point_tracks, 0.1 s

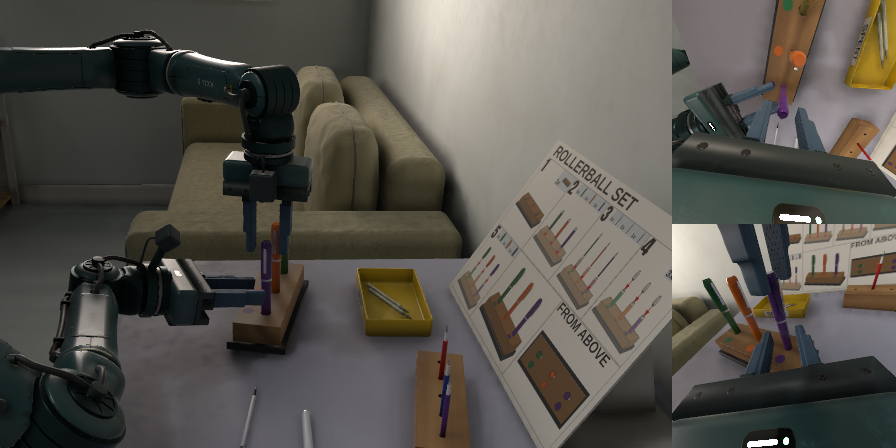R -119 93 957, 87 5 48, 44 35 -83, 32. L -94 26 939, -5 92 40, 99 9 -8, 34. Base. Camera 548, 5 -92 -39
0: (164.0, 289.5, 0.899)
1: (243.6, 282.1, 0.979)
2: (256.0, 298.0, 0.936)
10: (267.6, 158.1, 0.891)
11: (286.0, 243.6, 0.937)
12: (247.2, 240.0, 0.941)
base: (0.000, 0.000, 0.000)

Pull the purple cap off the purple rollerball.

0: (178.2, 289.3, 0.908)
1: (255.9, 281.9, 0.987)
2: (268.8, 297.7, 0.944)
10: (267.5, 171.1, 0.898)
11: (285.9, 255.3, 0.944)
12: (247.4, 251.8, 0.948)
